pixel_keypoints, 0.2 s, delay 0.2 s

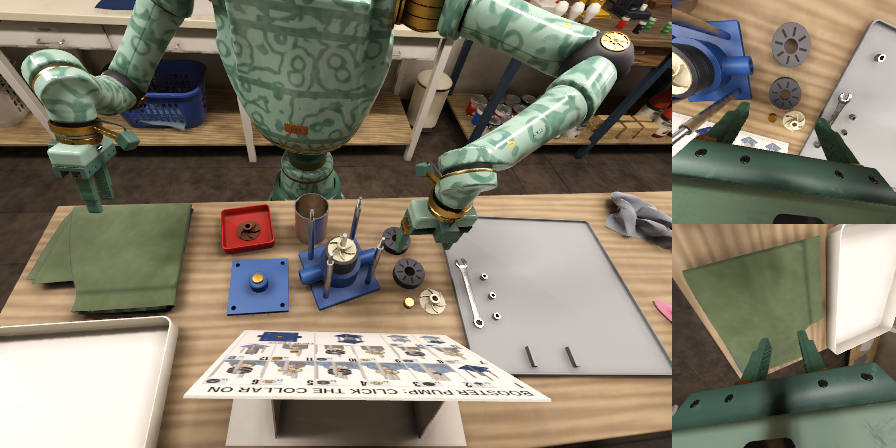R -451 -46 595, -15 82 56, 14 57 -81, 38. L 179 42 635, -8 57 82, 99 -4 13, 92. Base. Camera 660, 8 -59 -81

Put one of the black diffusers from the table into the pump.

R246372500 L595509606601552589552556591 B500500500
